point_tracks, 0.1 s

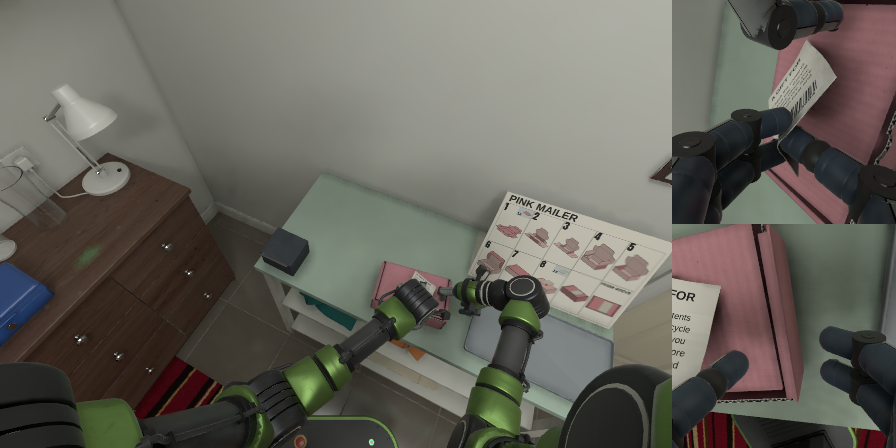R 332 222 921, -9 40 91, 91 40 -9, 44, tips 0 -31 146, 12 30 147, -12 30 147. L 224 186 902, 31 -20 93, -11 96 25, 0, tips 0 5 144, 12 -4 145, -12 -3 146. Base. Head 0 54. Camera 987, -1 -57 -82
0: (472.7, 292.8, 0.812)
1: (441.8, 296.8, 0.924)
2: (463.3, 306.5, 0.918)
3: (0.000, -0.031, 0.146)
4: (0.012, 0.030, 0.147)
5: (-0.012, 0.030, 0.147)
10: (412.2, 309.6, 0.790)
11: (415.2, 293.4, 0.904)
12: (416.5, 286.8, 0.899)
13: (0.000, 0.005, 0.144)
14: (0.012, -0.004, 0.145)
15: (-0.012, -0.003, 0.146)
base: (0.000, 0.000, 0.000)
head: (-0.001, 0.949)

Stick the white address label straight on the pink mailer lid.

0: (465.0, 259.7, 0.831)
1: (440.3, 274.3, 0.939)
2: (461.6, 281.0, 0.928)
3: (0.000, -0.028, 0.146)
4: (0.012, 0.027, 0.147)
5: (-0.012, 0.028, 0.147)
10: (411.1, 314.7, 0.789)
11: (416.2, 292.0, 0.898)
12: (416.2, 285.6, 0.891)
13: (0.000, 0.001, 0.142)
14: (0.012, 0.001, 0.142)
15: (-0.012, 0.001, 0.144)
